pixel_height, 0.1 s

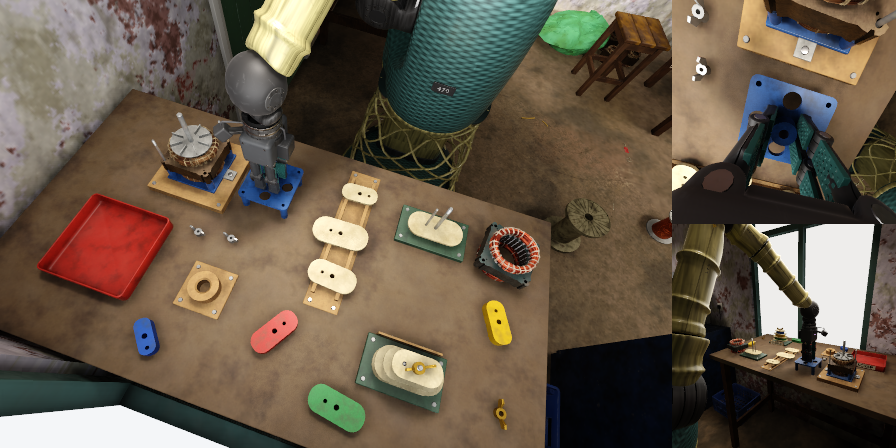R -84 576 388, 0 100 0, 31 1 95, 28. Camera 642, 8 89 44, 100 -9 0

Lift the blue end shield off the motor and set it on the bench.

R270175068500500500528
